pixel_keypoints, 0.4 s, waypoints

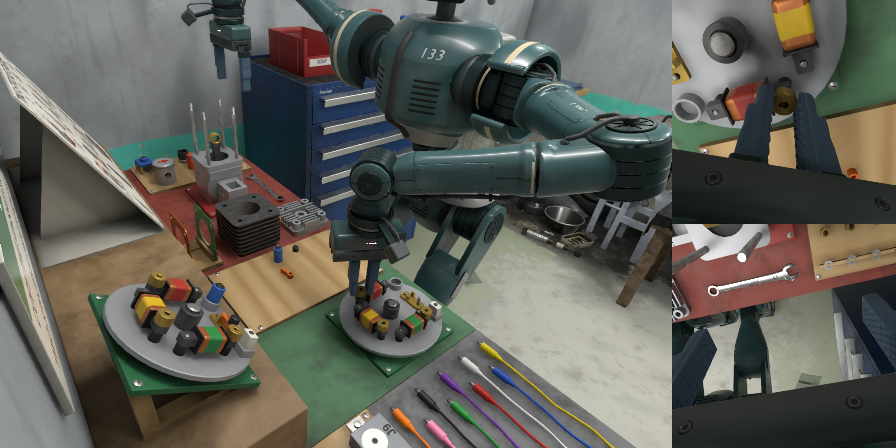R -241 -338 988, -5 84 54, -62 -46 64, 110. L 42 104 703, -6 84 55, -98 4 -17, 17. Base. Camera 525, 5 -84 -54

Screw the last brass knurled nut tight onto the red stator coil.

R393200500 L531503501519589513529598488 B500500500
